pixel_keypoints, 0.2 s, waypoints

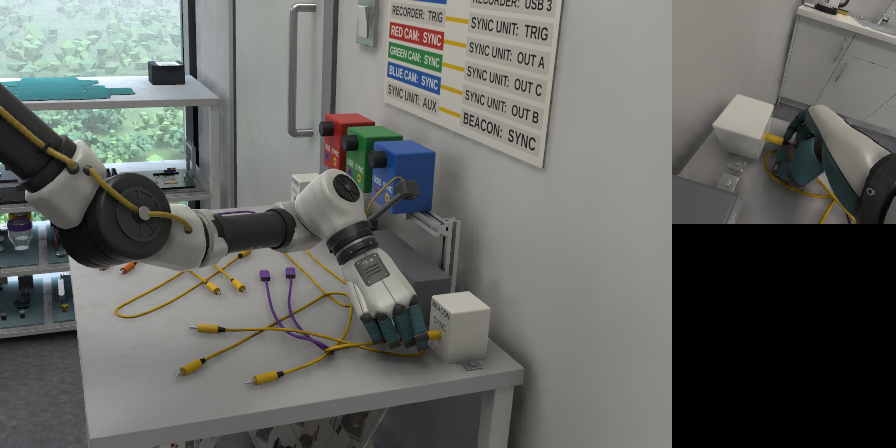R 106 159 1042, 37 85 37, 26 28 -92, 6, tips 18 32 106, 18 63 107, 7 43 72, -10 40 65, -21 39 57. Base. Camera 494, 3 -95 -31

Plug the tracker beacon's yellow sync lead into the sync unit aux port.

R547565500574670502582684498t500501500i500499500m499500501r500500500l500500501 B500500500
